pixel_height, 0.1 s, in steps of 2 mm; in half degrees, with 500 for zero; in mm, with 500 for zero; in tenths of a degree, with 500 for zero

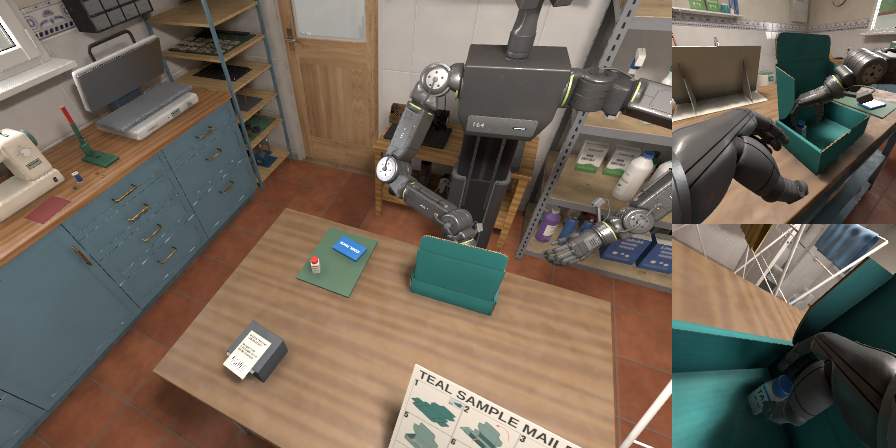R 343 915 604, 6 99 -16, 36 -17 -92, 39, tips 12 13 104, 18 65 105, 3 66 105, -10 65 102, -23 68 91. L 551 828 654, -55 73 39, 68 12 72, 48, tips 13 -9 104, 18 -70 106, 3 -70 105, -10 -70 102, -23 -72 92. Base. Camera 1832, -6 71 70, 100 9 0

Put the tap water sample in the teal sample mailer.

R475271477500500500506t500495500i500504500m500504500r500505500l500504500 L550248502t500501500m500500500r500500500l500501500 B500500500
